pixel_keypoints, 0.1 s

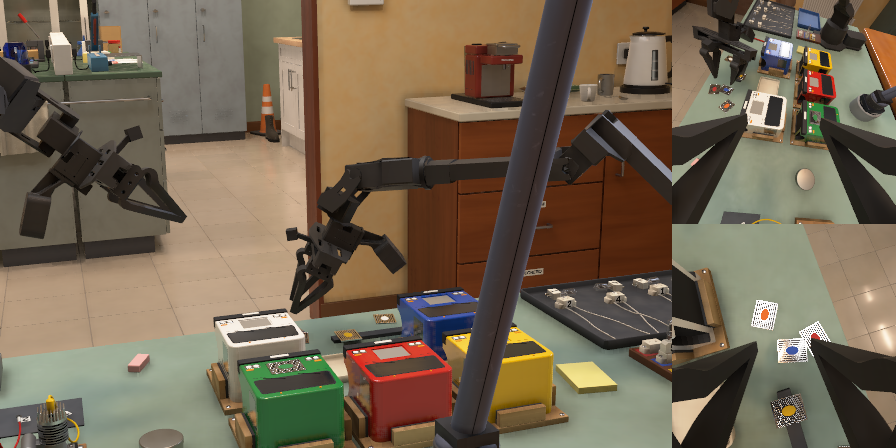R -55 112 1311, -44 87 21, -6 -27 96, 48. L -196 -12 1053, 74 58 35, 36 9 -93, 66. Camera 494, -2 -97 -25

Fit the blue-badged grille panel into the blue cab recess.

R493521512457638513456613512 L248392500
